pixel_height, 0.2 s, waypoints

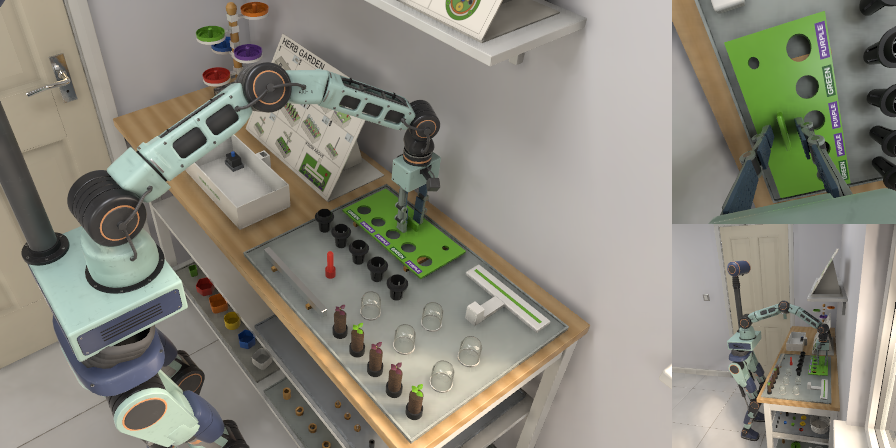R 178 1012 1141, 0 100 0, -81 0 -59, 40. Base. Camera 1058, 0 67 74, 100 0 0

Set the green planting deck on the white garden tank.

R409218046500500500461 B500500500
